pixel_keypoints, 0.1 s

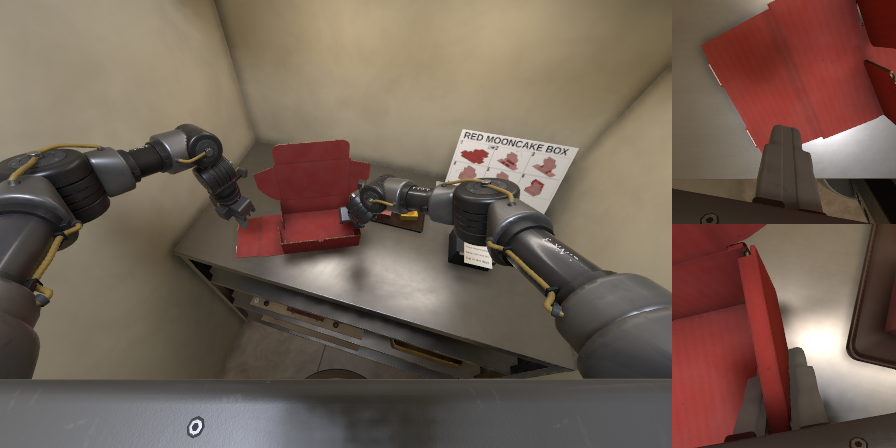R 59 -22 900, -7 10 99, 99 -11 8, 9. L -279 -2 789, 4 57 82, 87 38 -30, 0. Base. Head 0 54. Camera 1594, 0 -58 -81

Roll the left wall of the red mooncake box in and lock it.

R523478514515486513520484512 L389458519407498516399495516 B500500500 E501499
